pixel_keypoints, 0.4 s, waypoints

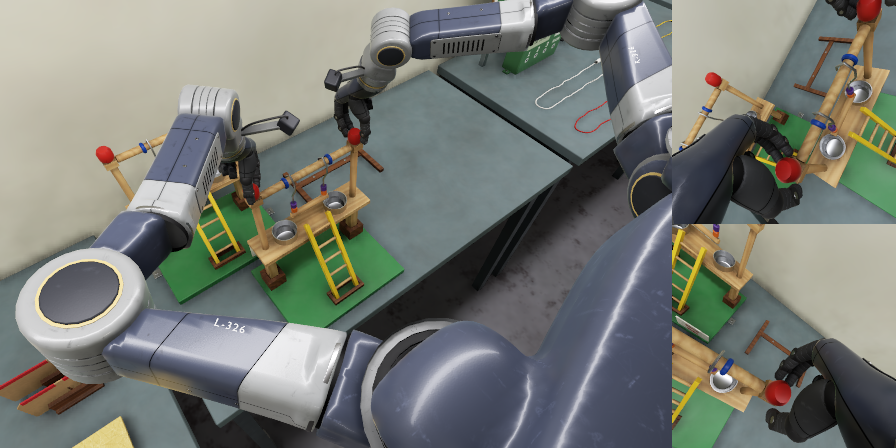R 42 -188 859, 15 73 66, -56 -49 67, 34, tips 15 22 124, 24 71 125, 6 72 126, -10 40 64, -22 40 57. L -158 -64 770, 3 76 64, 12 64 -76, 33, tips 15 -23 124, 24 -71 125, 6 -71 125, -10 -40 65, -21 -39 59. Base. Camera 951, -1 -59 -81

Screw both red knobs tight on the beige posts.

R505290486530362514508365488t501500500i500501500m500500500r500500502l500499502 L391367489425452509406442492t500500500i500500500m500500500r500500501l501500500 B500500500
